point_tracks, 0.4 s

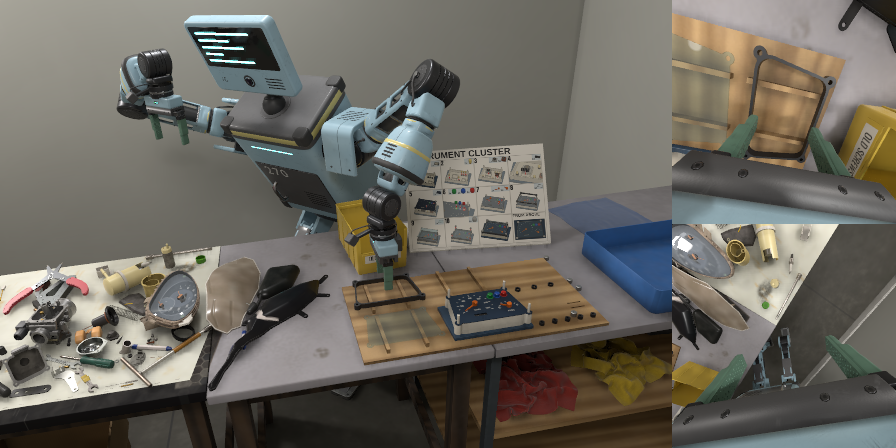R -475 -250 1468, 7 89 46, -81 -22 55, 110. L 124 135 1302, 8 88 46, -15 -45 88, 71. Base. Camera 792, -7 -89 -46
0: (161.3, 94.8, 1.413)
1: (185.1, 139.4, 1.432)
2: (156.8, 133.7, 1.504)
10: (382.0, 234.7, 1.247)
11: (379.5, 266.4, 1.342)
12: (387.9, 285.4, 1.262)
base: (0.000, 0.000, 0.000)

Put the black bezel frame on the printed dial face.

0: (161.3, 94.8, 1.414)
1: (185.1, 139.4, 1.432)
2: (156.8, 133.7, 1.504)
10: (382.2, 235.4, 1.248)
11: (379.8, 267.1, 1.343)
12: (388.0, 286.2, 1.263)
